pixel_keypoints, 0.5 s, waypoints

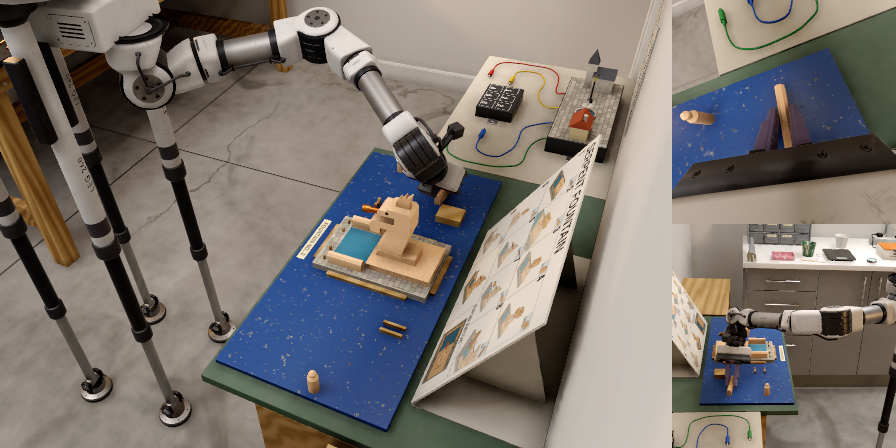R 230 -80 1262, 40 21 89, 83 33 -45, 16. Base. Camera 807, -5 -75 -66

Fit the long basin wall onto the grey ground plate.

R594411492602433492616439494 B500500500
